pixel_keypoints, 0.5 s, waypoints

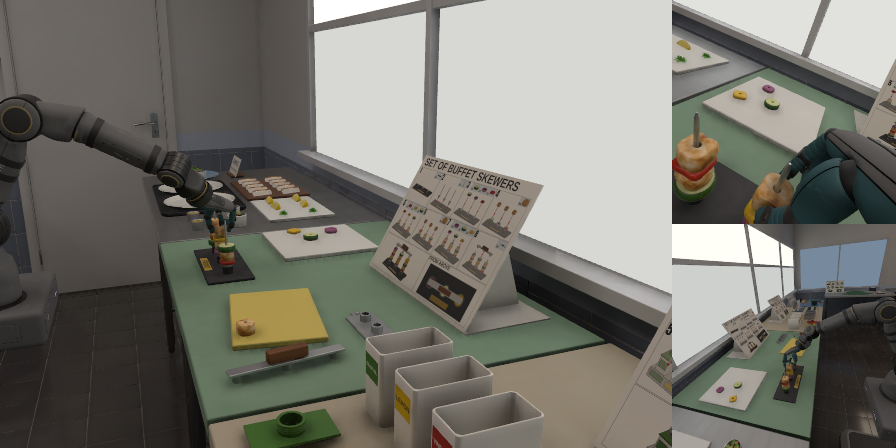R -281 11 1463, -14 78 61, 94 -8 32, 15, tips 13 19 105, 12 58 105, 5 36 57. Base. Camera 473, -1 -97 -25

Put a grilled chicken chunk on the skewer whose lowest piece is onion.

R386449501376509500394507501t500494500i500508500m500500501 B499500500
